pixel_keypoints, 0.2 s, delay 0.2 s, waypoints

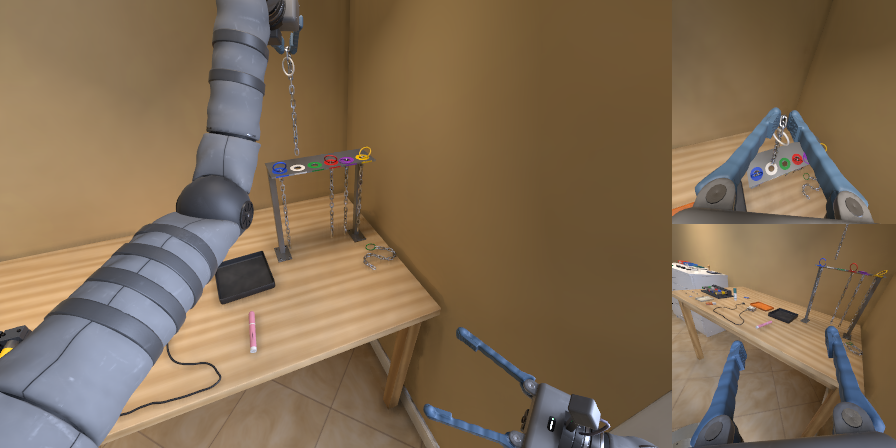R 189 249 480, -78 -26 57, 56 -71 43, 124. L -111 -401 635, 4 -21 98, 100 3 -4, 12. Camera 702, 0 -81 -59

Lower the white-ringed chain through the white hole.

L436191499455231499446231499
